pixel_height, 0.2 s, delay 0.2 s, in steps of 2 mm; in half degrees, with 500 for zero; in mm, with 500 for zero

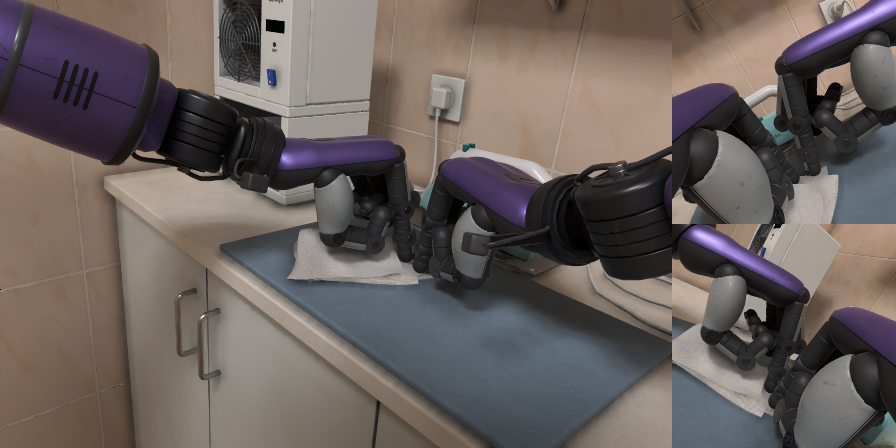R 151 331 712, -25 85 46, -15 -51 85, 0, tips 37 77 141, 30 84 218, 11 76 130, -17 70 116, -39 68 105. L 118 329 748, 52 85 9, -73 50 -47, 0, tips 37 -77 140, 30 -84 218, 10 -76 130, -18 -70 115, -39 -68 104. Camera 1204, 3 37 93, 100 -7 0

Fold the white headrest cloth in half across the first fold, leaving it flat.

R426262436500500500500t500500500i500499500m499500500r500501500l500500500 L398246437t500500501i500500500m500500500r500500500l500500500
